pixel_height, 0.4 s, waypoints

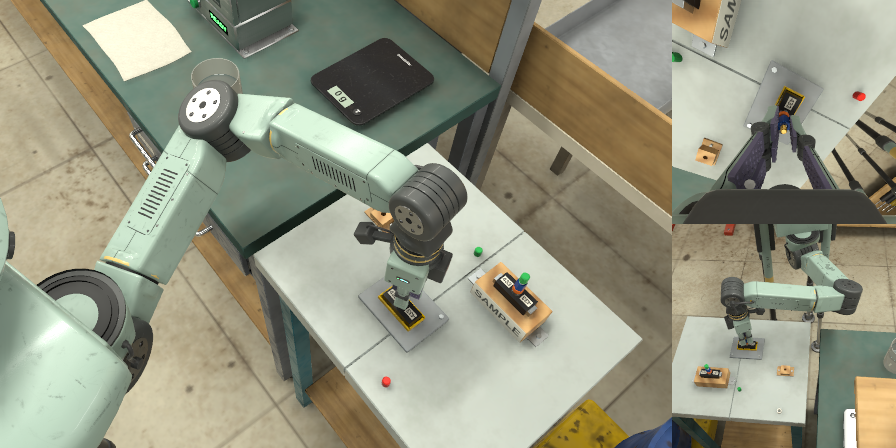R 112 819 386, 0 100 0, -43 0 -90, 13. Base. Camera 884, 1 85 53, 100 -1 0

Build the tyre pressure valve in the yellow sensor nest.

R404293064500502500510
